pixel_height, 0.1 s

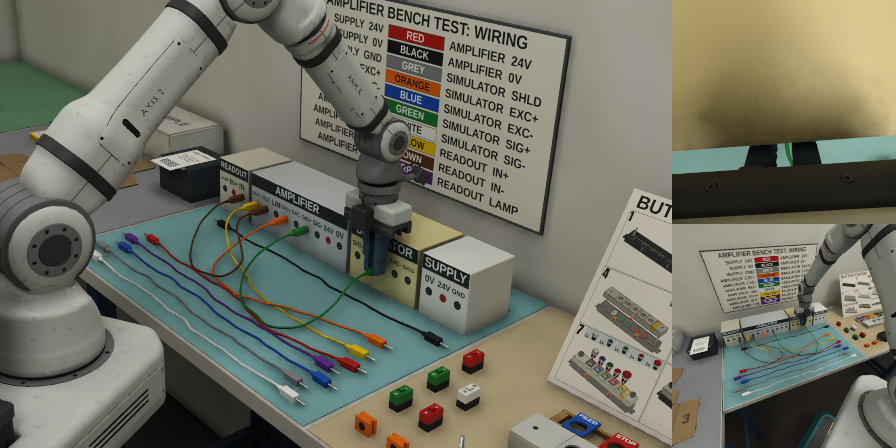R 89 643 1323, 0 100 0, 67 0 -75, 11. Base. Camera 700, 2 40 92, 100 -4 0

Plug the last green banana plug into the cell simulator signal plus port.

R373264058499500500515 B500500500
